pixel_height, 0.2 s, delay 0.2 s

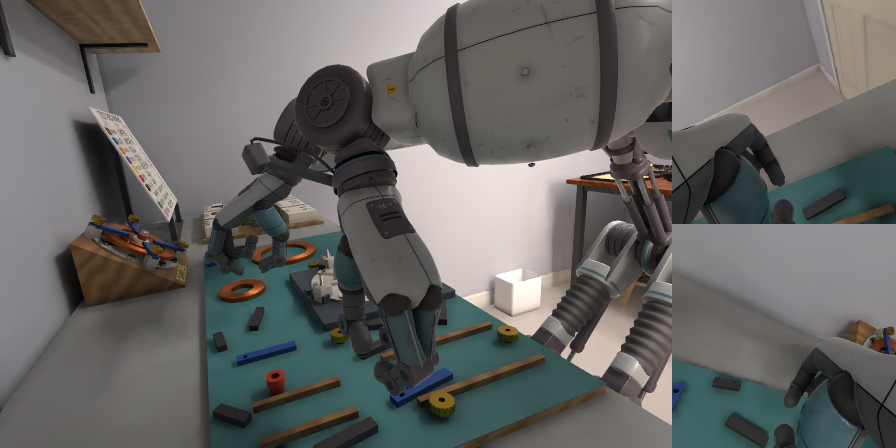R -162 222 594, 0 100 1, -100 0 -3, 11, tips 24 36 133, 26 80 135, 8 55 93. L 19 223 314, -12 99 9, -46 -14 88, 9, tips 24 -36 133, 26 -77 135, 8 -54 93. Base. Camera 313, -2 25 97, 100 9 0

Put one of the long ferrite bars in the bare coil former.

R254306038500500500499t500500500i500500500m500500500 L376366089500500500498t500498500i500500500m500500501 B500500500
